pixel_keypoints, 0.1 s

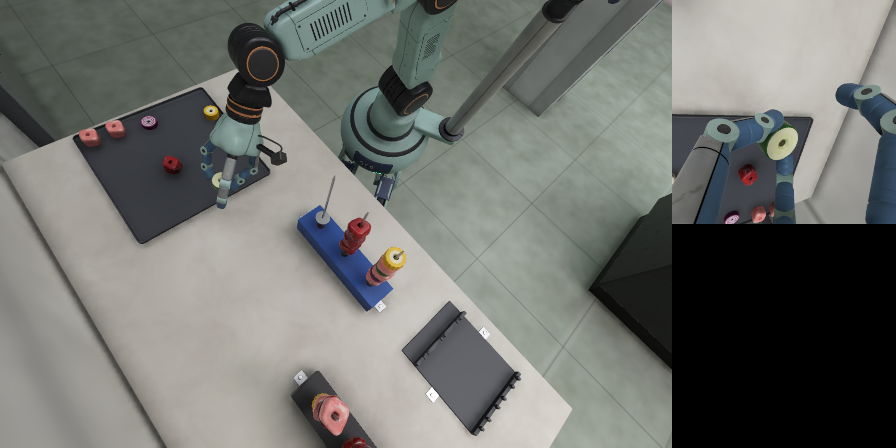R -217 -79 632, -37 73 57, -77 11 -63, 58, tips 0 -9 146, 50 29 147, -38 23 147. Base. Camera 743, 16 -41 -90

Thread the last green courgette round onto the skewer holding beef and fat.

R430351413429434425397435440t500502498i500500500m504497499 B500500500
